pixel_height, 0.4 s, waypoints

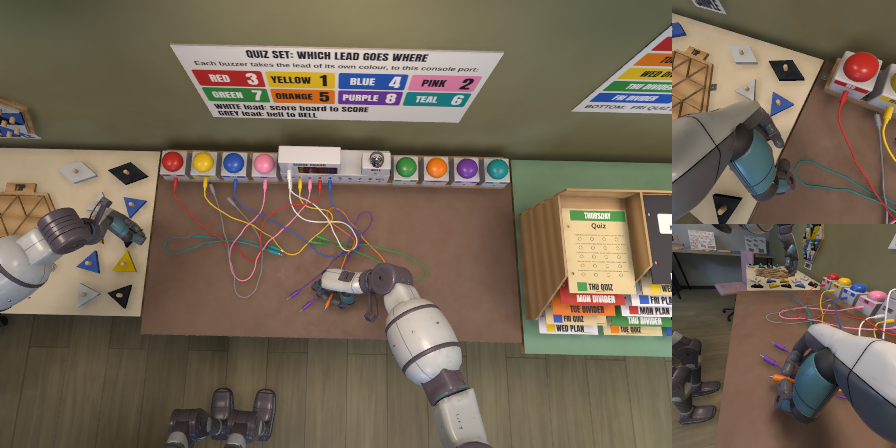R -14 1211 40, -23 90 -38, -85 1 52, 0, tips 25 43 133, 28 68 135, 9 56 78. L -551 1150 222, 53 82 -19, 63 -54 -57, 10, tips 24 -36 133, 26 -80 135, 9 -54 93. Base. Camera 1236, 1 98 22, 100 -1 0

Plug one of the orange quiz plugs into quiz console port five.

R332291067500500500501t500504498i501496498m500500500 L140233086500500500499t500500500i500499500m500500500
